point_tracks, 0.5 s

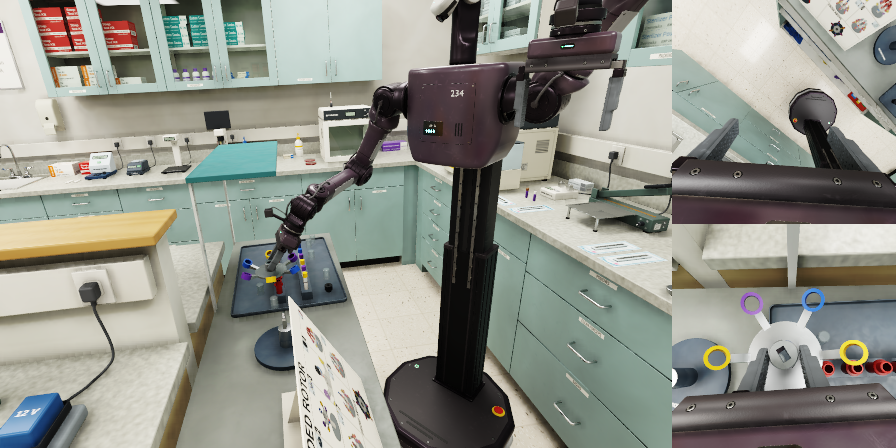R -205 125 1158, -51 84 20, -22 -35 91, 37. L 356 -164 581, 5 93 36, -72 -22 66, 110. Base. Camera 684, -5 -93 -36
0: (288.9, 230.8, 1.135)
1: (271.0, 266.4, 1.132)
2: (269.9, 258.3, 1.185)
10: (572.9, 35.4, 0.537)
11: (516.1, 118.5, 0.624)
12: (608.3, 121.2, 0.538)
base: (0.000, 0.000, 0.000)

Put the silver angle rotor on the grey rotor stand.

0: (291.7, 236.5, 1.070)
1: (277.5, 276.4, 1.054)
2: (271.0, 270.6, 1.089)
10: (573.3, 35.5, 0.537)
11: (516.3, 118.6, 0.624)
12: (608.6, 121.3, 0.538)
